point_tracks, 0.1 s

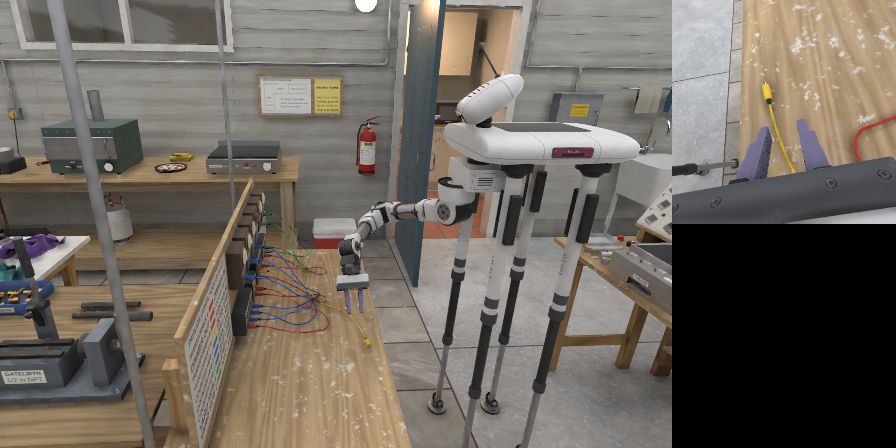R 67 299 1434, 9 94 -32, -99 5 -14, 32. Base. Camera 889, 1 -93 -37
0: (350.8, 275.0, 1.472)
1: (361.6, 308.4, 1.438)
2: (347.0, 309.5, 1.431)
base: (0.000, 0.000, 0.000)

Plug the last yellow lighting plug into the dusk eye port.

0: (350.7, 280.9, 1.445)
1: (365.3, 313.7, 1.419)
2: (351.3, 316.5, 1.403)
